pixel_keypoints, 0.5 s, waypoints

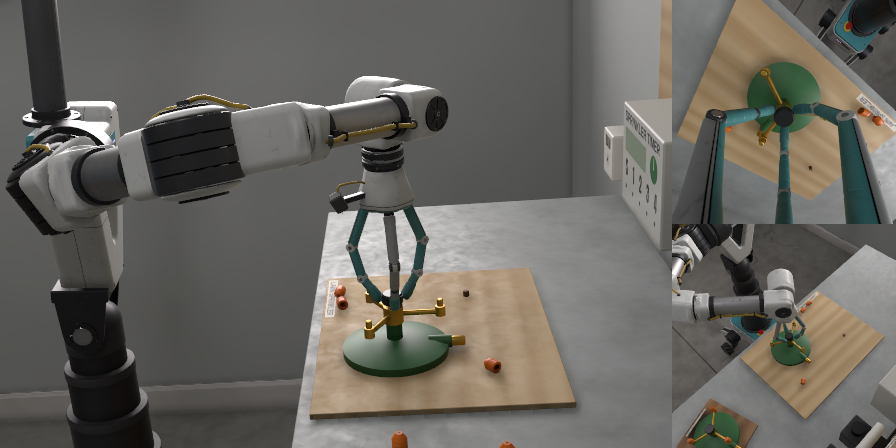R 84 107 1472, 9 93 35, -6 -35 93, 32, tips 0 -23 199, 20 10 200, -19 12 200. Base. Camera 718, -8 -93 -35

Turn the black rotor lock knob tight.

R549494500573606512536604489t500499500i502501500m499501500 B500500500
